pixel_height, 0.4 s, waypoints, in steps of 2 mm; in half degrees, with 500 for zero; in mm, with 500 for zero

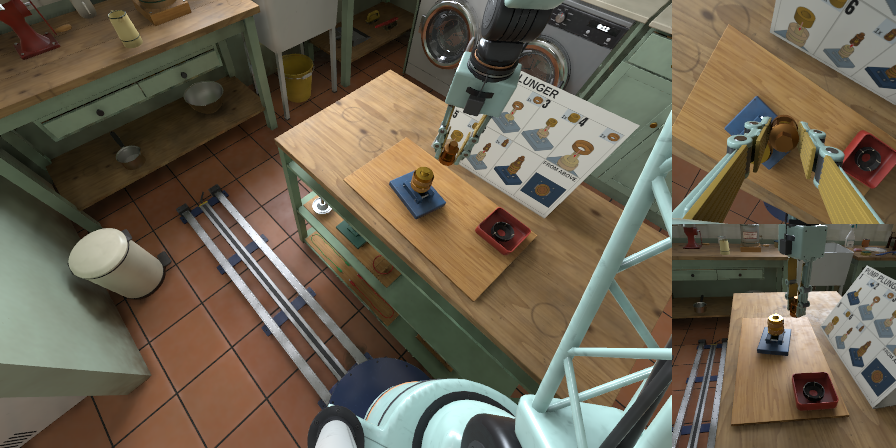R 311 590 564, 1 100 1, 91 -1 -42, 40. Camera 1578, 0 87 50, 100 0 0

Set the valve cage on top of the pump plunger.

R431157498499484501487
